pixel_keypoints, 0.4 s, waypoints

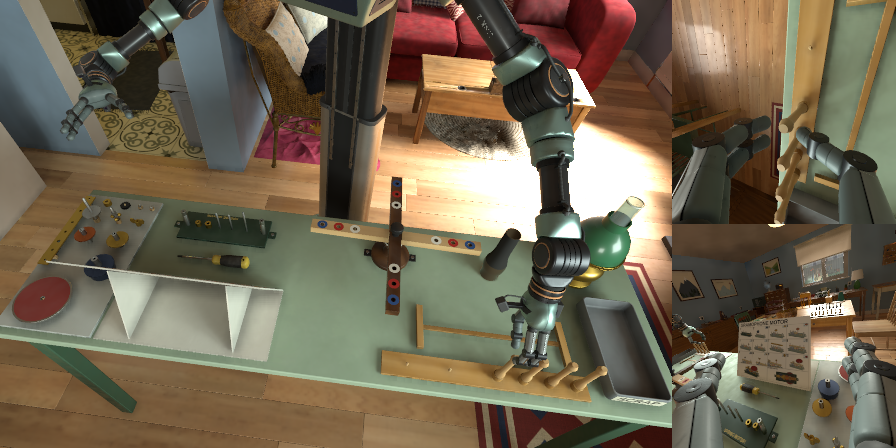R -579 -247 952, 33 77 -54, -94 33 -11, 126, tips 0 -75 146, 12 74 147, -12 74 147. L 382 263 812, -9 88 47, 9 -47 88, 27, tips 0 22 145, 12 -22 146, -12 -22 146. Base. Camera 916, 5 -64 -76

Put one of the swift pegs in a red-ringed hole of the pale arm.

R263304500293335500233361500i500500500m500500500 L695627520674678521682707515t500501500i500500500m500499500 B500500500
